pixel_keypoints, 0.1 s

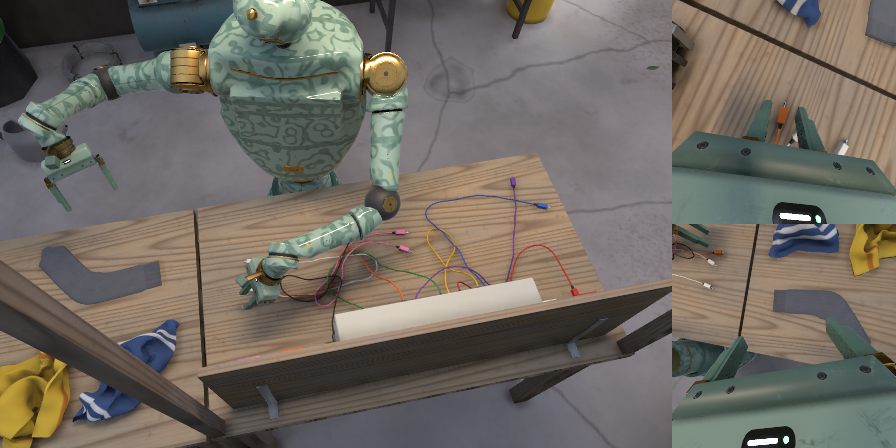R -624 -72 1262, 28 80 53, -85 47 -25, 110. L -238 199 1324, -53 58 62, -36 -82 45, 34. Base. Camera 1320, -1 -49 -87

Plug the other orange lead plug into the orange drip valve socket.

R229395500 L431576503409597503413624503 B500500500
